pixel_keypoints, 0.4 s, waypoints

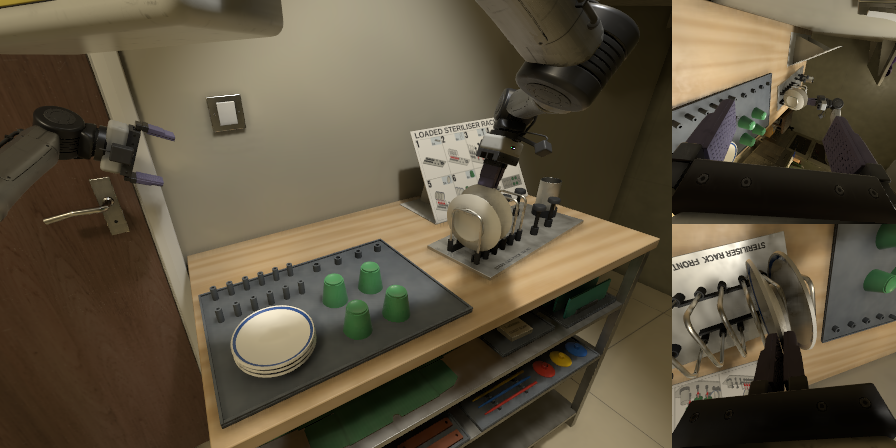R 365 -100 774, -24 94 26, -80 -4 -60, 5. L -378 -142 704, 78 15 61, 39 -88 -29, 94. Base. Camera 474, -6 -89 -45

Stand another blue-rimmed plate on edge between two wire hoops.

R667367506651443502648441507 L259376500333364500321437500 B500500500
